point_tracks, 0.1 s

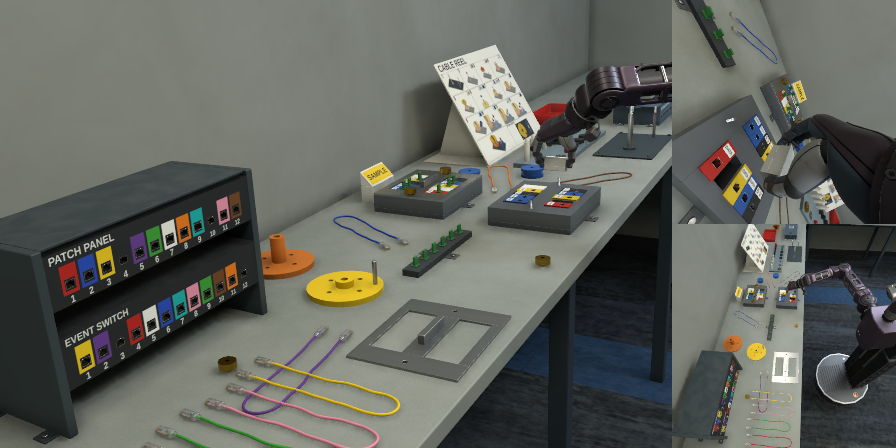R 440 -125 1545, 25 71 66, -87 -14 48, 38, tips 13 14 104, 20 65 106, 6 65 105, -8 36 48, -18 34 44. Base. Camera 529, -8 -95 -32
0: (550.9, 112.6, 1.466)
1: (569.4, 162.2, 1.531)
2: (540.1, 159.2, 1.559)
3: (0.013, 0.014, 0.104)
4: (0.020, 0.065, 0.106)
5: (0.006, 0.065, 0.105)
6: (-0.008, 0.036, 0.048)
7: (-0.018, 0.034, 0.044)
base: (0.000, 0.000, 0.000)

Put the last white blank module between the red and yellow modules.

0: (550.3, 112.7, 1.466)
1: (565.0, 162.0, 1.535)
2: (543.4, 159.8, 1.556)
3: (0.013, 0.021, 0.103)
4: (0.020, 0.060, 0.105)
5: (0.005, 0.061, 0.104)
7: (-0.018, 0.034, 0.045)
base: (0.001, 0.017, -0.035)
